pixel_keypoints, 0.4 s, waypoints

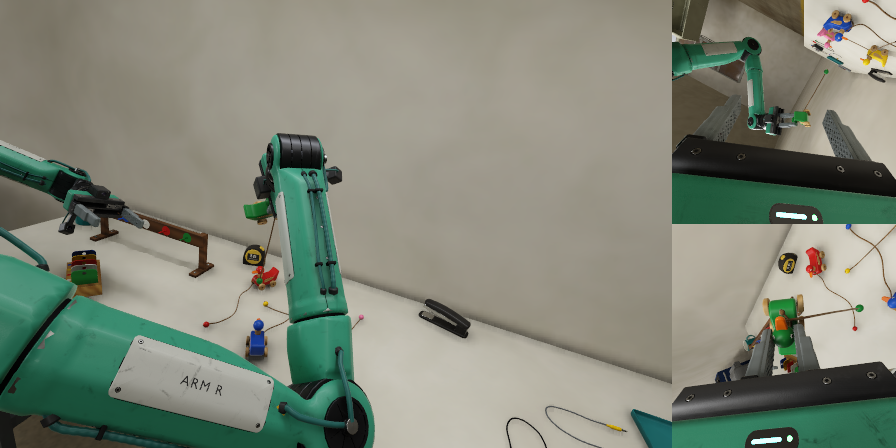R -136 -46 750, -35 28 89, 29 94 -18, 23. L -504 -5 834, 81 44 -39, 41 4 91, 95. Camera 1451, 17 -92 -35

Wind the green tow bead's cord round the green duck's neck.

R456463547462504537461516534 L242469498295481486240522513
